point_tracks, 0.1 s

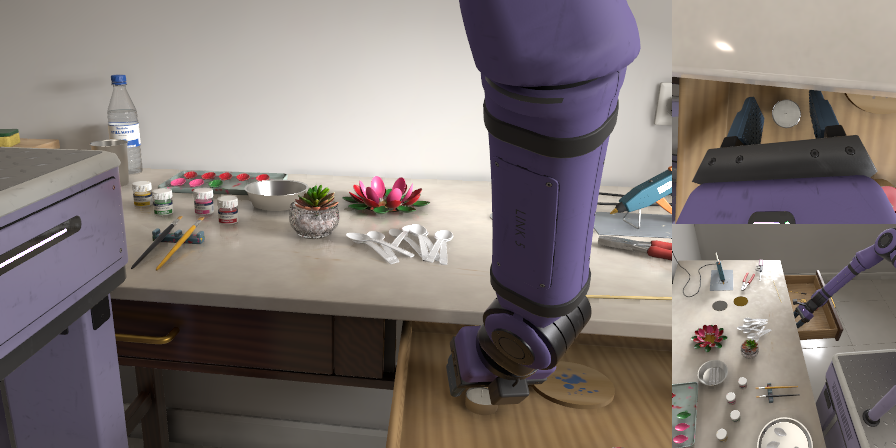R 174 180 734, -6 50 86, 100 -3 8, 58. Camera 435, 0 -95 -31
0: (512.8, 340.9, 0.630)
1: (450.0, 377.1, 0.731)
2: (514.0, 373.9, 0.737)

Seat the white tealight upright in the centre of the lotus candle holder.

0: (511.0, 346.1, 0.635)
1: (448.9, 381.0, 0.736)
2: (512.6, 377.8, 0.742)
